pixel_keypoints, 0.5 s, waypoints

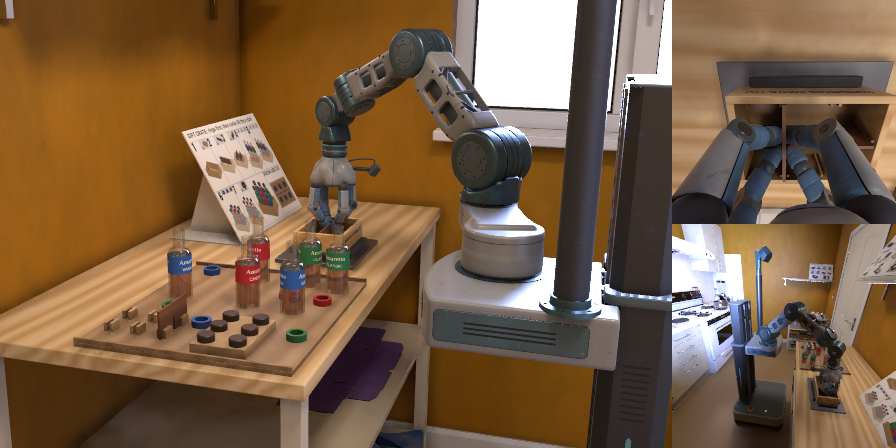R -9 -2 1902, -3 97 25, -88 9 -47, 7, tips 0 -13 156, 13 0 156, 0 13 156, -13 0 157. Base. Camera 1331, 1 -97 -25

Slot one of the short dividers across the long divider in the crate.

R497425501499500500491500502t500507497i490500495m499489494r512500494 B500500500
